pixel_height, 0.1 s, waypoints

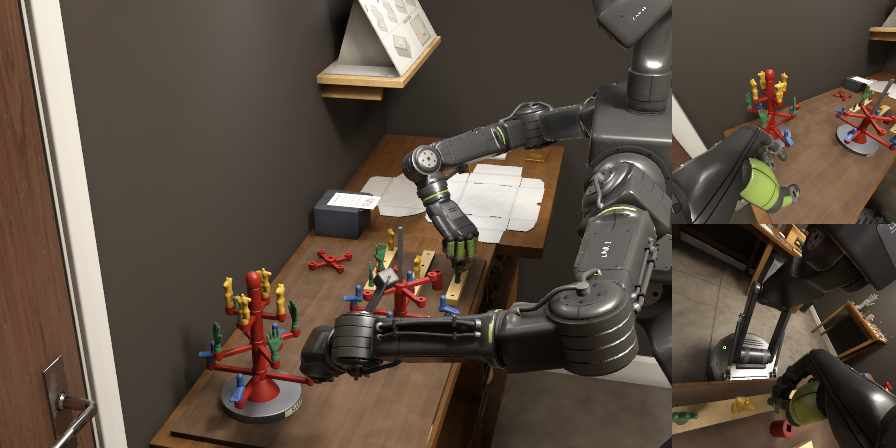R 232 857 1665, 0 100 0, 62 0 -79, 3, tips 15 36 125, 24 53 126, 6 55 126, -10 40 66, -21 39 60. L 2 761 1153, 35 79 50, 82 0 -57, 23, tips 15 -20 125, 15 -73 125, 7 -43 74, -10 -41 66, -22 -39 60. Base. Camera 926, -1 42 91, 100 3 0

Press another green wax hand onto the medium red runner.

R459263068501500500497t502519493i498490497m499492496r500500497l501500497 L350364165500500500499t500500499i501501500m500499500r500500500l501500499 B500500500
